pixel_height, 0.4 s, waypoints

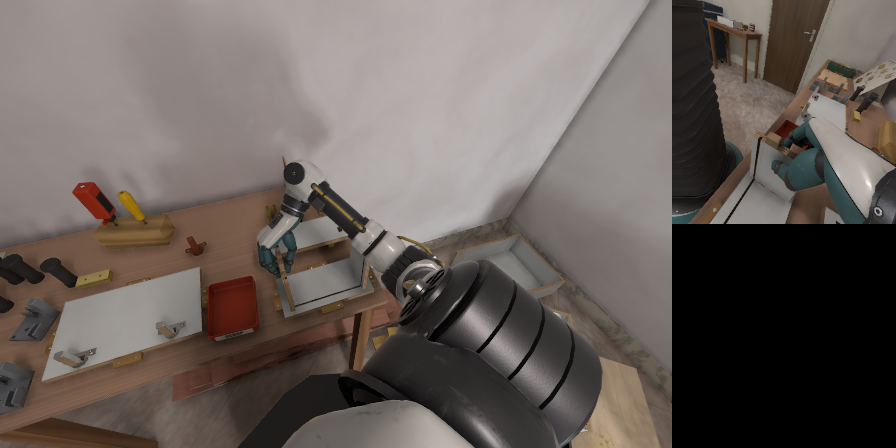R -126 579 376, 12 92 -37, -87 -8 -48, 4, tips 20 39 123, 21 59 126, 4 56 125, -13 53 121, -28 53 110. Base. Head -49 48. Camera 723, 0 74 67, 100 0 0

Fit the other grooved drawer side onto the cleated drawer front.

R284272128500501498496t501537479i498477490m501487494r501495498l500500500 B500500500
